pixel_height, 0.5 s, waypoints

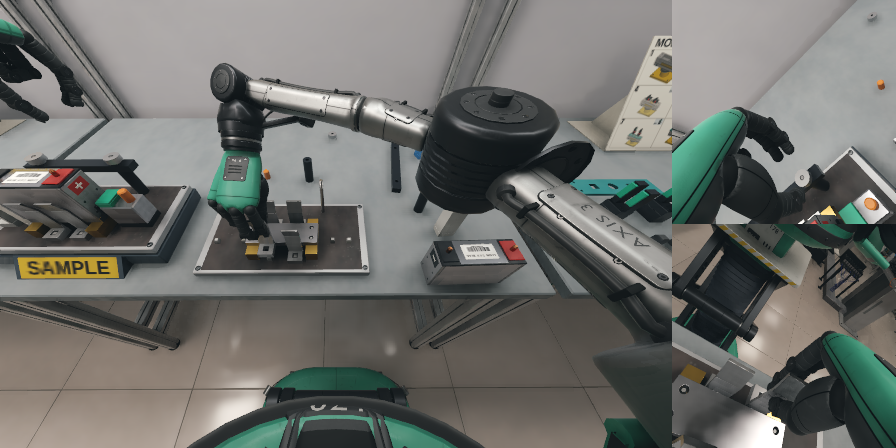R -137 329 243, -1 100 -9, -6 -9 -99, 0, tips 16 37 124, 24 51 126, 7 52 125, -10 43 56, -22 42 51. L -436 160 358, 0 100 0, -17 0 -98, 36, tips 15 -21 124, 24 -72 125, 7 -72 126, -10 -40 66, -22 -39 59. Base. Head 0 45. Camera 434, 0 79 61, 100 0 0

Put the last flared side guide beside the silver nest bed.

R264236078500501501501t502513495i498492497m499494497r500499501l501498502 L053104274500500500499t500500500i500500500m500499500r500500500l501500499 B500500500 E502499
